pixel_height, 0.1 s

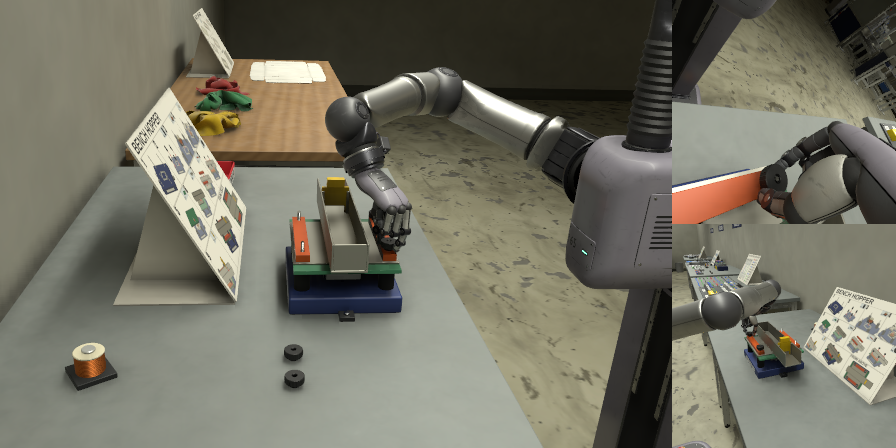R 98 412 938, -1 100 1, 66 2 -75, 9, tips 12 25 104, 13 56 105, 6 38 52, -8 36 47. Base. Camera 522, 1 38 92, 100 -4 0

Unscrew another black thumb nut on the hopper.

R387240110499454498491t503526489i505470486m500500500r500500500 B500500500
